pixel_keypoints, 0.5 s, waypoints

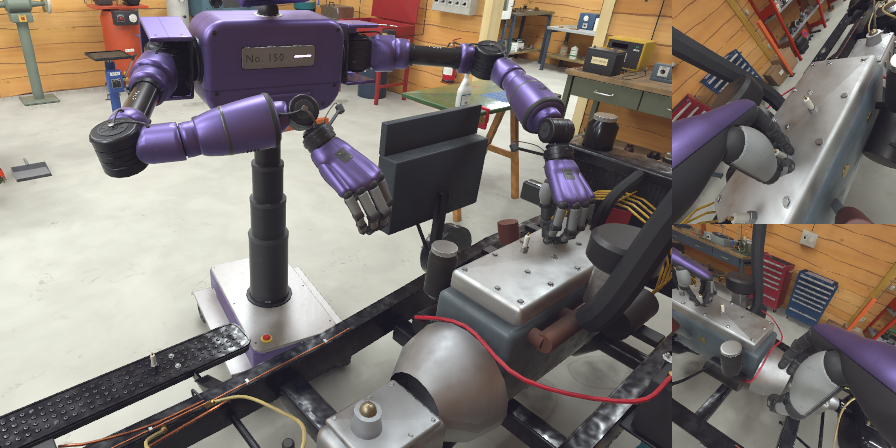R 91 -29 1451, 20 76 62, 69 34 -63, 66, tips 26 36 218, 37 128 220, 7 128 219, -22 129 212, -48 132 191. L 689 35 1662, -6 88 48, -15 -48 86, 8, tips 24 -64 217, 37 -96 219, 7 -100 219, -22 -93 213, -48 -97 191. Camera 1677, 5 -88 -47

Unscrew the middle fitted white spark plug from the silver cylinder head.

R524432500519476502543492498t500499500i500499500m500500500l500500500 L720466498709513495713518501t507467488i498518493m500507497r500499500l500500500
